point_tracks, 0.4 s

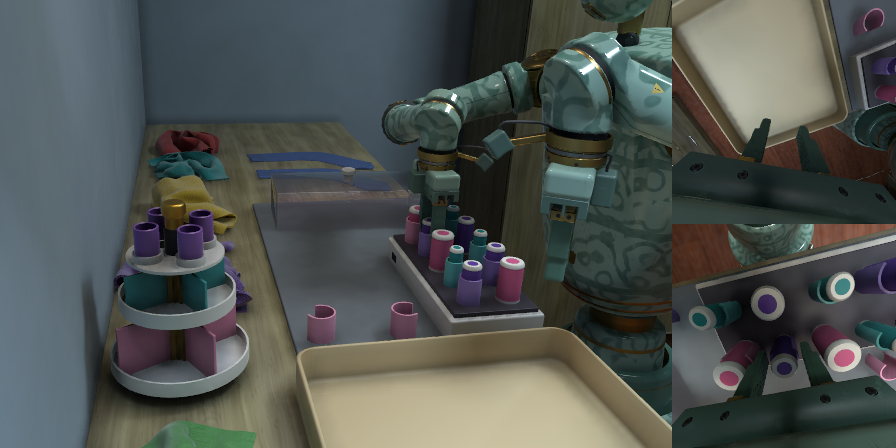R 171 12 1226, -3 93 36, 23 36 -91, 45. L 253 44 777, -4 93 36, 39 -31 86, 37. Base. Camera 1331, 4 -93 -36
0: (435.3, 165.8, 1.183)
1: (423.3, 223.5, 1.255)
2: (436.0, 236.6, 1.196)
10: (573.6, 159.9, 0.734)
11: (559.1, 252.6, 0.801)
12: (553.4, 270.6, 0.752)
base: (0.000, 0.000, 0.000)

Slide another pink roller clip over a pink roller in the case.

0: (432.0, 114.3, 1.180)
1: (420.2, 175.0, 1.253)
2: (432.8, 185.9, 1.194)
10: (517.9, 170.2, 0.806)
11: (506.4, 252.4, 0.880)
12: (504.1, 273.5, 0.818)
